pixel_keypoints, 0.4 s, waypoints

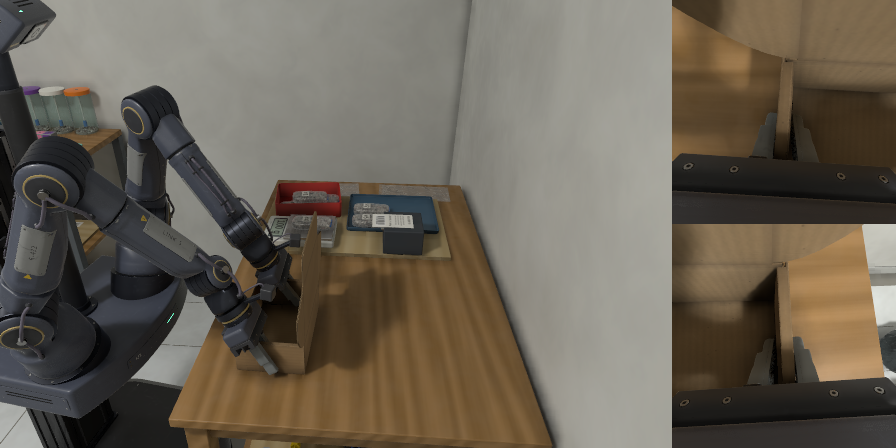R -129 282 974, 50 82 28, -8 36 -93, 19. L -92 177 1164, 51 73 45, -10 57 -81, 15. Base. Camera 741, 0 -88 -48

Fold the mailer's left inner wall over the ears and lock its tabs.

R403639501439697502434717496 L433557500460618496463596506 B500500500
